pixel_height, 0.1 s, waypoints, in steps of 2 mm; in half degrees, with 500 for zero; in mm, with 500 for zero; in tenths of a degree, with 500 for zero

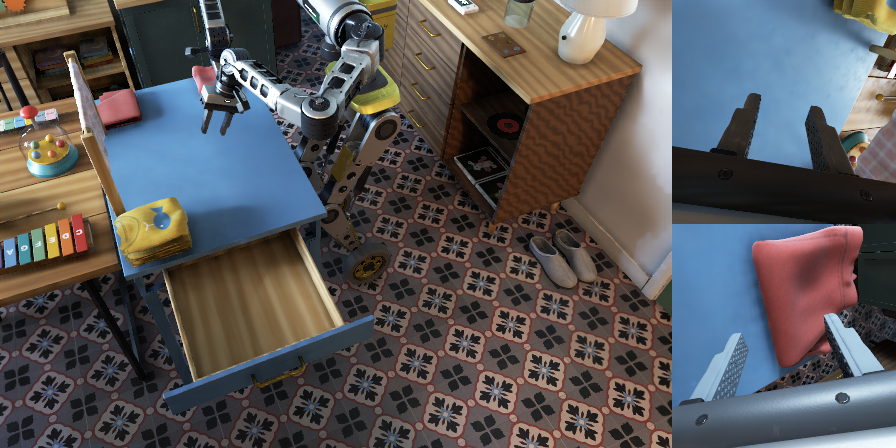R -382 1077 1580, -19 88 44, -35 -48 80, 71. L -328 988 1187, -39 91 -17, -83 -42 -36, 42. Base. Camera 1949, 0 76 65, 100 0 0

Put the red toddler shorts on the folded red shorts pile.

R219076426507500504500 L213128481501500500500 B500500500
